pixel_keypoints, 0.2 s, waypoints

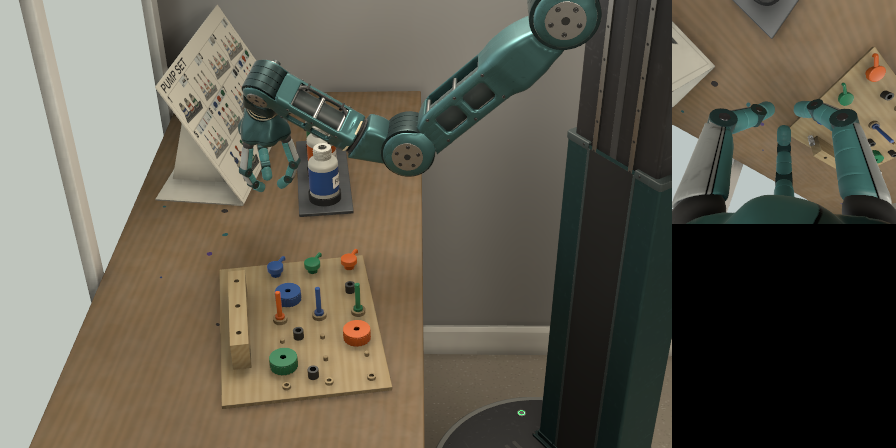R -124 -83 1834, 5 82 57, 25 54 -80, 28, tips 0 -22 153, 20 11 152, -19 11 152. Base. Camera 1094, -5 -83 -56

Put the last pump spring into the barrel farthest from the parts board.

R406402466412476468414499465t500500500i500500500m500500500 B501500500
